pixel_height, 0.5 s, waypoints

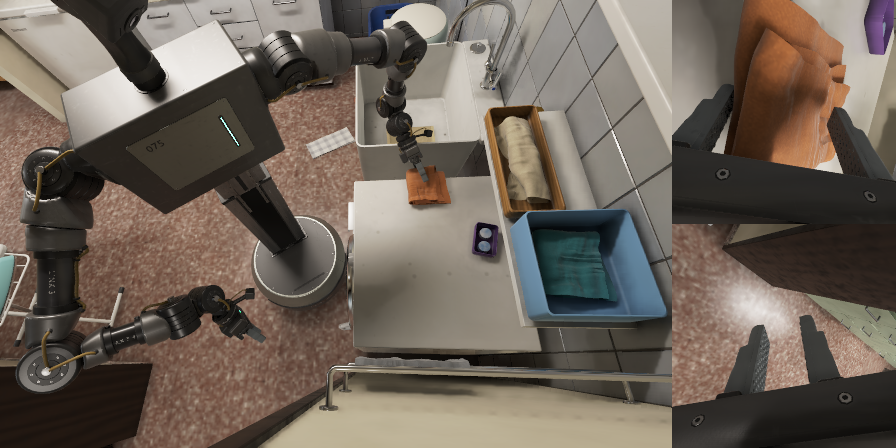R -347 947 65, 42 83 -37, 63 -56 -54, 28. L 202 1026 623, 40 59 -70, -1 -76 -64, 81. Base. Camera 1042, -11 91 40, 99 12 0

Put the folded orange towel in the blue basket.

R258334095 L422172023500500500492 B500500500
